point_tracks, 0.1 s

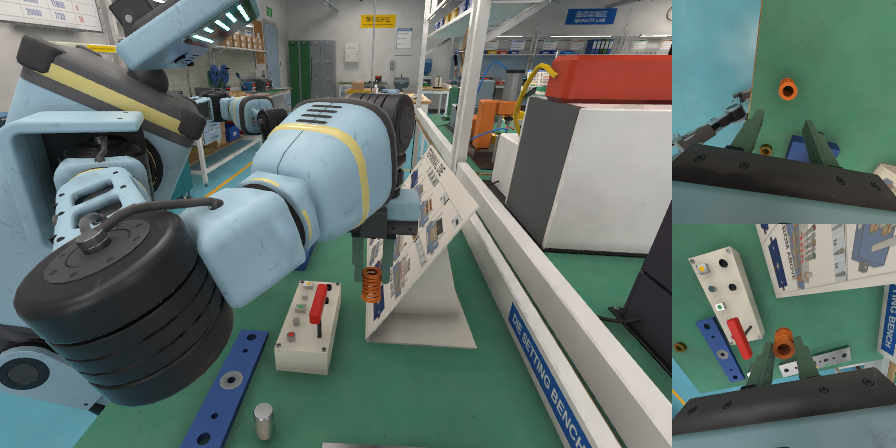R 52 70 502, 1 91 42, 99 4 -12, 27. L -181 -108 1092, 0 91 41, 99 5 -11, 55. Base. Camera 449, 0 -91 -42
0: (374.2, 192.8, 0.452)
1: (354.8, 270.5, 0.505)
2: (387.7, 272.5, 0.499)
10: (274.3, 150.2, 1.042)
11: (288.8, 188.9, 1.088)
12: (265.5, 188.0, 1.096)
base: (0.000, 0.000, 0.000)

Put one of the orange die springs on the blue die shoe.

0: (351.4, 175.2, 0.491)
1: (338.2, 249.0, 0.544)
2: (362.2, 250.4, 0.540)
10: (276.5, 151.0, 1.072)
11: (290.6, 188.5, 1.118)
12: (267.8, 187.6, 1.126)
